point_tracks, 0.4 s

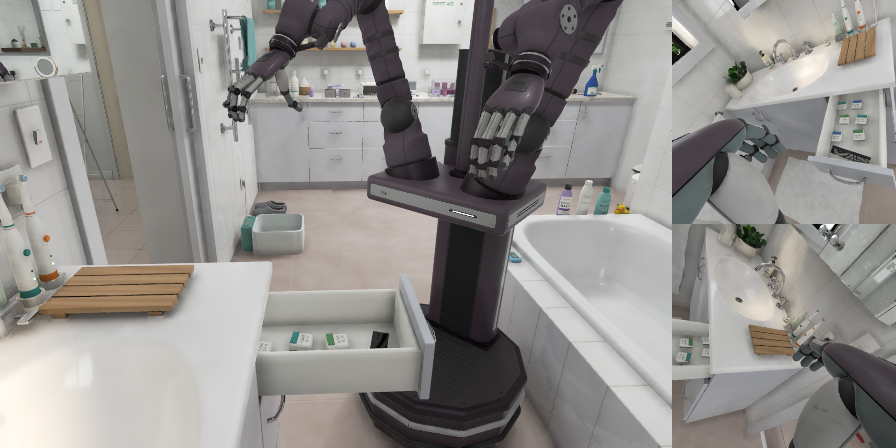R -148 -244 984, -2 92 39, -64 29 -71, 114, tips 15 -48 120, 21 134 124, 4 134 123, -13 134 119, -31 134 100. L 279 -107 747, 0 92 39, 67 -29 68, 114, tips 15 24 137, 21 -109 141, 4 -109 141, -13 -110 136, -28 -111 118. Camera 564, 0 -92 -39
0: (268.7, 62.6, 0.937)
1: (291.7, 114.7, 1.031)
2: (248.2, 121.4, 0.936)
3: (0.015, -0.048, 0.120)
4: (0.021, 0.134, 0.124)
5: (0.004, 0.134, 0.123)
6: (-0.013, 0.134, 0.119)
7: (-0.031, 0.134, 0.100)
10: (503.8, 91.0, 0.700)
11: (508.4, 155.2, 0.793)
12: (476.2, 169.8, 0.701)
13: (0.015, 0.024, 0.137)
14: (0.021, -0.109, 0.141)
15: (0.004, -0.109, 0.141)
16: (-0.013, -0.110, 0.136)
17: (-0.028, -0.111, 0.118)

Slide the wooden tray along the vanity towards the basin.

0: (249.9, 91.2, 0.876)
1: (266.5, 143.1, 0.981)
2: (226.9, 153.4, 0.870)
6: (-0.013, 0.135, 0.119)
10: (503.6, 91.3, 0.700)
11: (508.3, 155.5, 0.792)
12: (476.0, 170.1, 0.701)
